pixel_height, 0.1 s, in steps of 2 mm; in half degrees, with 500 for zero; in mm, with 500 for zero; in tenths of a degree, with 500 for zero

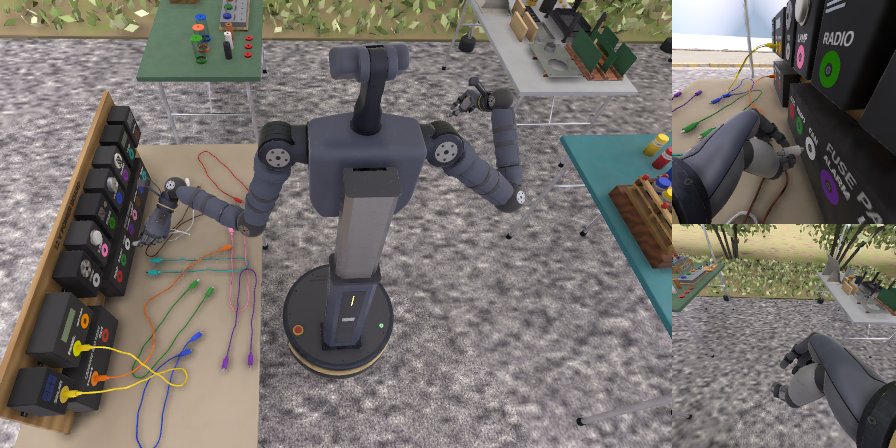R 485 940 1165, -51 85 15, 27 0 96, 13, tips 15 27 124, 16 67 126, 6 43 74, -10 40 66, -22 39 60. L -601 1203 724, -63 73 -27, -19 20 96, 4, tips 17 -33 124, 16 -59 126, 6 -45 64, -10 -42 57, -22 -41 52. Base. Camera 2057, 5 82 56, 100 -6 0

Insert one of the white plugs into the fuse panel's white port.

R452110559500500500499t500500500i500500499m500500500r500500500l500500500 L140241427500504502496t500493498i501507498m500500500r500500501l500500500 B500500500
